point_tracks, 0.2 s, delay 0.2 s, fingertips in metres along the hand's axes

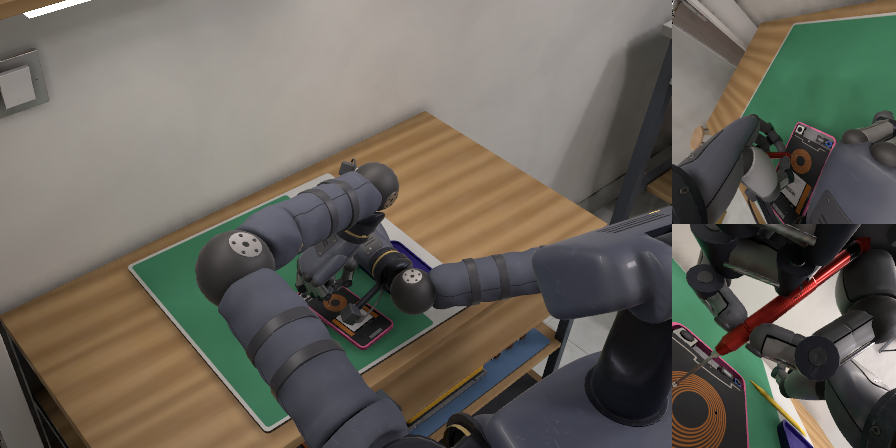R 4 24 1428, -27 -1 96, -50 -85 -15, 0, tips 35 65 102, 21 42 64, 5 40 64, -10 38 59, -22 38 55. L -10 116 1310, 19 76 62, 95 -30 8, 0, tips 18 -36 106, 18 -57 108, 6 -45 63, -11 -43 56, -22 -42 51. Base. Camera 1796, 2 -75 -66
0: (357.3, 238.1, 1.312)
1: (340.1, 241.1, 1.429)
2: (334.5, 231.6, 1.426)
3 thumb: (0.035, 0.065, 0.102)
4 index: (0.021, 0.042, 0.064)
5 middle: (0.005, 0.040, 0.064)
6 ring: (-0.010, 0.038, 0.059)
7 little: (-0.022, 0.038, 0.055)
10: (314.2, 238.9, 1.235)
11: (335.0, 291.8, 1.310)
12: (323.4, 295.6, 1.309)
13 thumb: (0.018, -0.036, 0.106)
14 index: (0.018, -0.057, 0.108)
15 middle: (0.006, -0.045, 0.063)
16 ring: (-0.011, -0.043, 0.056)
17 little: (-0.022, -0.042, 0.051)
base: (0.000, 0.000, 0.000)

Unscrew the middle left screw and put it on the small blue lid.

0: (357.1, 238.1, 1.313)
1: (340.0, 241.1, 1.430)
2: (334.3, 231.6, 1.427)
3 thumb: (0.034, 0.065, 0.102)
4 index: (0.021, 0.042, 0.065)
7 little: (-0.022, 0.037, 0.055)
10: (314.5, 236.6, 1.235)
11: (335.1, 291.3, 1.308)
12: (323.2, 294.2, 1.307)
13 thumb: (0.019, -0.043, 0.103)
14 index: (0.019, -0.052, 0.105)
16 ring: (-0.011, -0.043, 0.055)
17 little: (-0.021, -0.042, 0.051)
